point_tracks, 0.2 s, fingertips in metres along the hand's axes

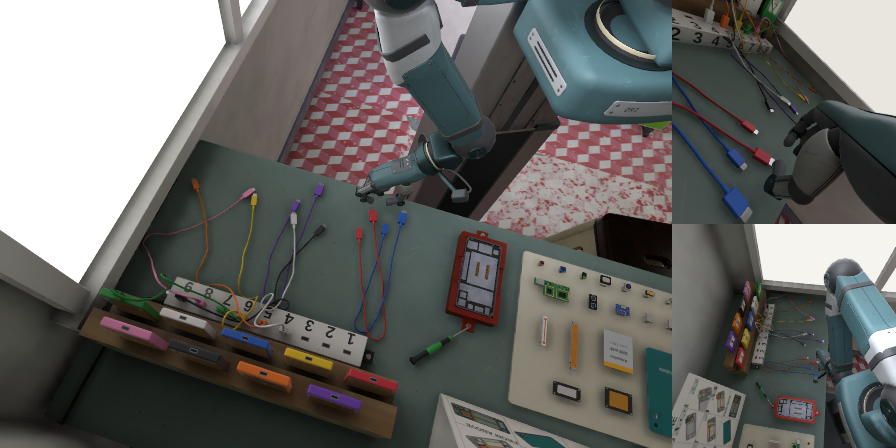R 89 -43 883, -17 52 84, -99 -9 -15, 13, tips 17 28 106, 17 67 108, 7 44 74. Base. Camera 1599, 7 -45 -89
0: (394.5, 166.3, 0.782)
1: (385.4, 203.3, 0.885)
2: (370.0, 201.7, 0.881)
3 thumb: (0.017, 0.028, 0.106)
4 index: (0.017, 0.067, 0.108)
5 middle: (0.007, 0.044, 0.074)
base: (0.000, 0.000, 0.000)

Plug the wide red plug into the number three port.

0: (390.5, 173.6, 0.788)
1: (382.4, 209.0, 0.891)
2: (367.1, 208.1, 0.886)
3 thumb: (0.017, 0.027, 0.106)
5 middle: (0.006, 0.044, 0.074)
